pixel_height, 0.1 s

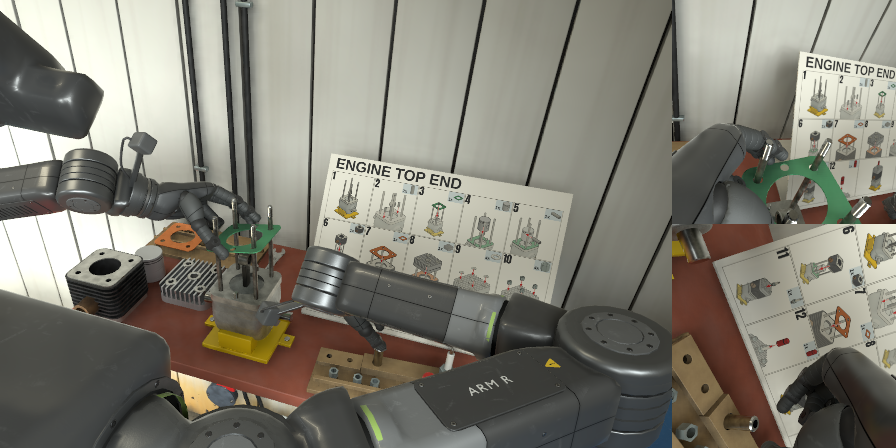R 95 545 575, 50 87 -2, 3 0 100, 15, tips 15 25 124, 16 68 125, 7 43 74, -10 40 66, -21 39 60. L -134 428 661, 75 62 -22, -29 0 -96, 89, tips 15 4 124, 23 -98 126, 6 -101 125, -10 -42 61, -22 -40 55. Base. Camera 633, 3 52 85, 100 -5 0

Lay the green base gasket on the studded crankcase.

R378332088500500500499t500500500i500500500r500500500l500500500 L237248176498500494485t500495501i501501500m500503500r500500500l500500500 B500500500
